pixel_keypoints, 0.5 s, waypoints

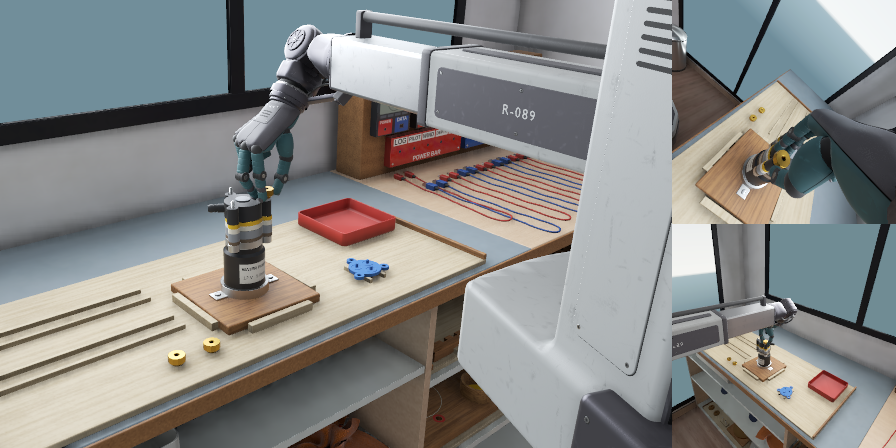R -109 -55 1104, -2 92 38, -70 26 -67, 21, tips 15 30 122, 24 65 123, 7 67 123, -8 29 65, -17 31 57. Base. Camera 572, 3 -92 -38

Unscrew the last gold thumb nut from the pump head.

R428336499443450483416446515t501499499i500502499m500501500r499500500l501500500 B500500500
